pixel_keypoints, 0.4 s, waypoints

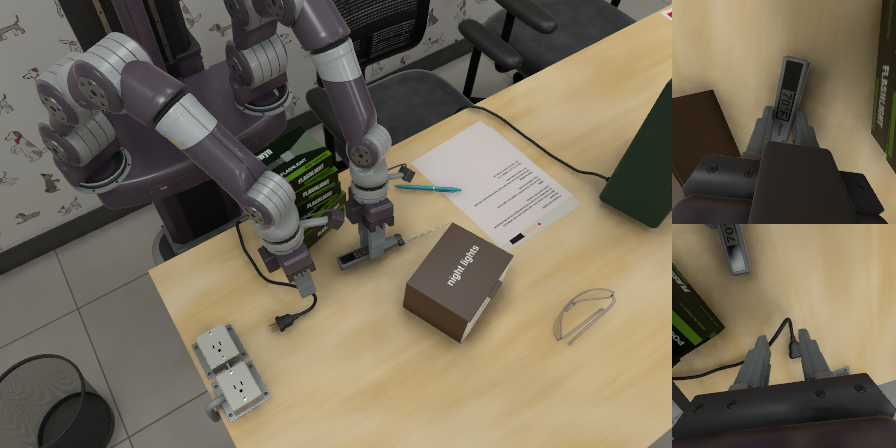R -61 99 977, 18 61 77, 44 65 -62, 38. L 70 43 1086, 6 79 60, -42 -53 74, 29. Camera 954, -3 -56 -83

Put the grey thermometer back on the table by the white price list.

R450551528441607509454640508 L578388538575457532591467541
